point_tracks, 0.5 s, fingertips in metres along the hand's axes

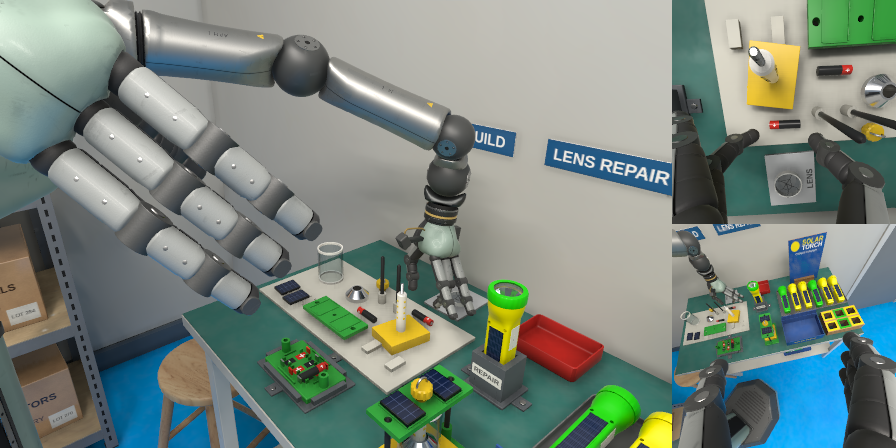R -71 -15 291, 60 52 61, 48 38 -79, 126, tips 0 -75 145, 23 74 147, 0 74 147, -23 74 147. L 174 131 955, -12 94 32, -50 -34 80, 56, tips 0 38 145, 23 -100 131, 0 -36 147, -23 -99 133. Base. Camera 587, -2 -91 -41
0: (12.2, 50.4, 0.218)
1: (185.3, 163.6, 0.349)
2: (259.6, 249.9, 0.234)
3 thumb: (0.000, -0.075, 0.145)
4 index: (0.023, 0.074, 0.147)
5 middle: (0.000, 0.074, 0.147)
6 ring: (-0.023, 0.074, 0.147)
10: (435.9, 232.9, 0.917)
11: (412.2, 282.1, 0.986)
12: (437.3, 299.6, 0.925)
13 thumb: (0.000, 0.038, 0.145)
14 index: (0.023, -0.100, 0.131)
15 middle: (0.000, -0.036, 0.147)
16 ring: (-0.023, -0.099, 0.133)
base: (0.000, 0.000, 0.000)

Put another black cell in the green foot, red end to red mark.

0: (10.8, 50.7, 0.218)
1: (184.5, 163.8, 0.349)
2: (258.8, 250.1, 0.233)
10: (435.4, 248.9, 0.933)
11: (411.4, 296.9, 1.000)
12: (438.2, 314.4, 0.940)
14 index: (0.023, -0.103, 0.128)
16 ring: (-0.023, -0.103, 0.129)
